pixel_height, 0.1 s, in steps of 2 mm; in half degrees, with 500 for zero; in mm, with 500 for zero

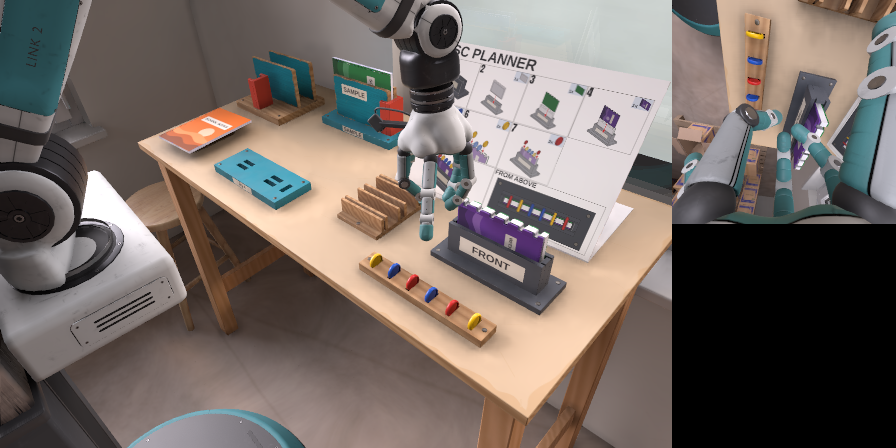R 116 447 614, 7 99 -12, 100 -7 1, 18, tips 0 -17 146, 113 -37 129, 10 14 147, -10 14 147, -113 -36 129. Camera 1395, -6 61 79, 99 10 0

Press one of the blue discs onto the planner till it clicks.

R432201474503516500501i500500500m500499500r500500500l501500501
